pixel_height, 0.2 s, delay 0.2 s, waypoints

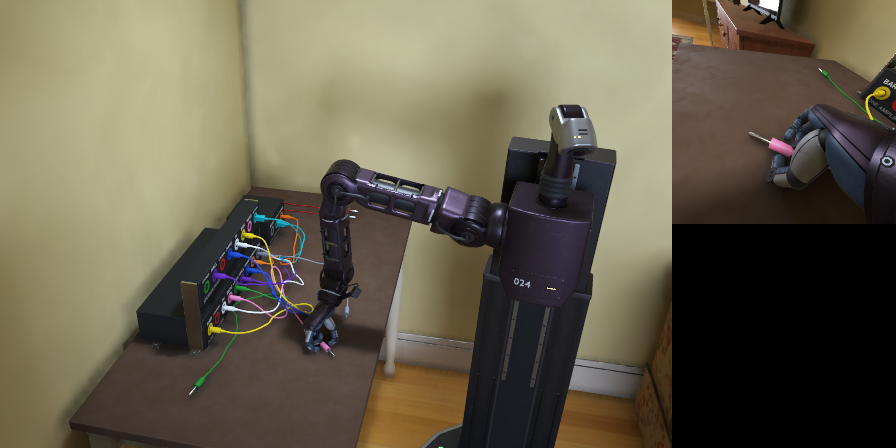R -18 1056 1262, 23 91 -36, -85 0 -53, 14, tips 15 20 90, 14 58 91, 5 37 62, -8 34 56, -18 33 50. Base. Camera 1054, 1 48 88, 100 -1 0

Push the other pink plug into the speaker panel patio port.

R323349000500500500490t500510500i501490500m500499501r500500500l501500498 B500500500
